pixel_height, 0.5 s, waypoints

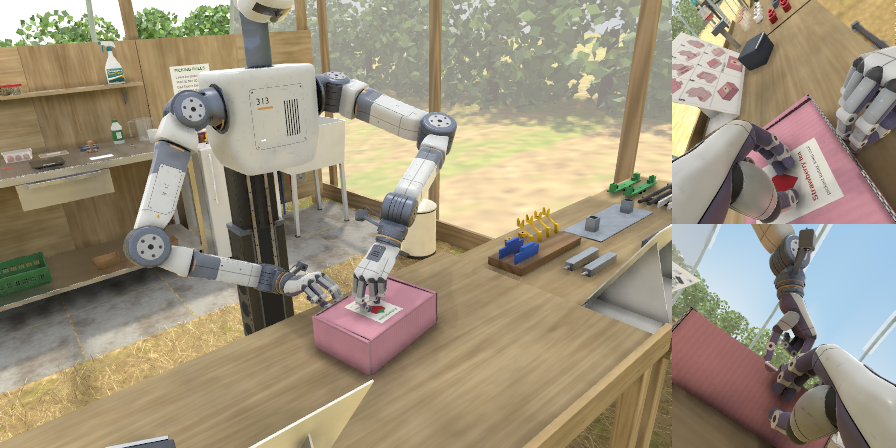R -41 614 1017, 64 57 -51, 45 -82 -36, 14, tips 15 32 124, 23 62 126, 6 60 125, -10 40 66, -22 39 60. L 42 570 957, 1 100 -1, 66 0 75, 22, tips 12 -28 125, 23 -65 125, 7 -65 125, -10 -40 66, -21 -39 59. Base. Camera 669, -2 36 93, 100 7 0

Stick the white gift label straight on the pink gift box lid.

R335306054500500501501t500500500i500499500m501503501r500500500l500500500 L357297093501500501502t506501500i500500500m499499500r500500500l500500500 B500500500
